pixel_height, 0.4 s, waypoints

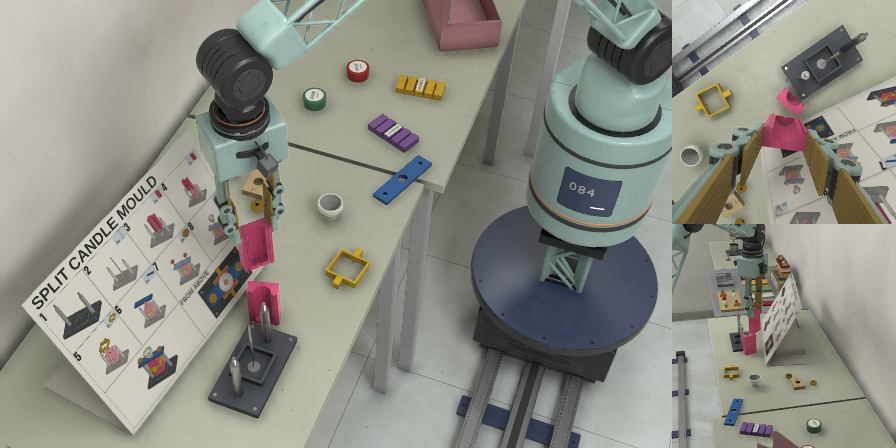R -142 1187 1023, 1 100 1, -89 1 -45, 54. Base. Camera 1419, 0 76 65, 100 0 0

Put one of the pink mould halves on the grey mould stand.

R234257243499448500492 B500500500
